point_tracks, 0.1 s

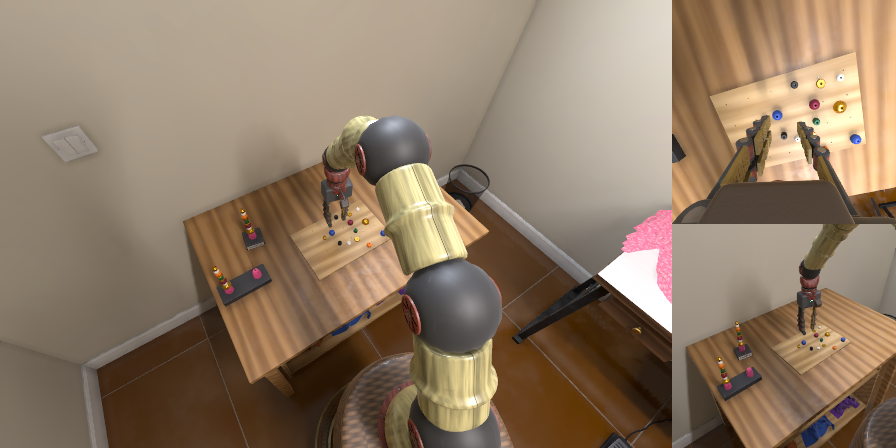R 0 -24 1083, -1 59 81, 94 -26 20, 43. Base. Camera 977, 0 -58 -81
0: (335.5, 193.9, 0.986)
1: (326.7, 218.6, 1.077)
2: (343.3, 214.1, 1.089)
base: (0.000, 0.000, 0.000)

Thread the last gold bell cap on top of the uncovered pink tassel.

0: (349.8, 191.3, 1.007)
1: (340.1, 215.3, 1.099)
2: (356.5, 211.3, 1.110)
